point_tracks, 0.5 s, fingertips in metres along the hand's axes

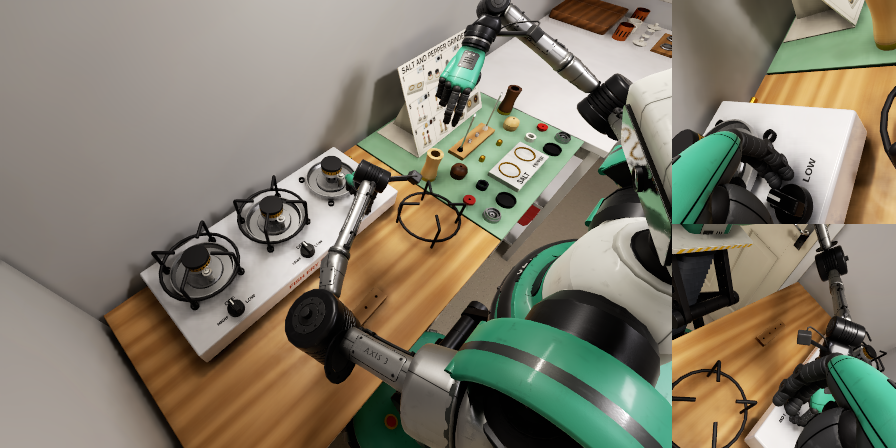R 284 -263 787, -2 59 81, -50 69 -52, 41, tips 15 19 125, 24 75 126, 7 75 126, -10 41 66, -21 39 59. L 81 -60 911, -1 62 78, 7 78 -62, 46, tips 16 -16 124, 23 -77 126, 6 -77 125, -10 -41 65, -22 -40 58. Base. Camera 790, 2 -59 -81
0: (472.0, 63.3, 0.690)
1: (458.1, 106.0, 0.802)
2: (450.1, 119.4, 0.771)
3 thumb: (0.015, 0.019, 0.125)
4 index: (0.024, 0.075, 0.126)
5 middle: (0.007, 0.075, 0.126)
6 ring: (-0.010, 0.041, 0.066)
7 little: (-0.021, 0.039, 0.059)
10: (368.1, 168.4, 0.817)
11: (365.8, 210.2, 0.890)
12: (362.7, 192.5, 0.932)
13 thumb: (0.016, -0.016, 0.124)
14 index: (0.023, -0.077, 0.126)
15 middle: (0.006, -0.077, 0.125)
16 ring: (-0.010, -0.041, 0.065)
17 little: (-0.022, -0.040, 0.058)
base: (0.000, 0.000, 0.000)

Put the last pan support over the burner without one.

0: (472.0, 63.3, 0.690)
1: (458.1, 106.0, 0.802)
2: (450.1, 119.5, 0.771)
3 thumb: (0.015, 0.019, 0.124)
4 index: (0.024, 0.074, 0.126)
10: (412.6, 165.0, 0.795)
11: (392.8, 206.4, 0.866)
12: (389.5, 187.8, 0.905)
14 index: (0.024, -0.078, 0.126)
16 ring: (-0.010, -0.040, 0.066)
17 little: (-0.021, -0.039, 0.059)
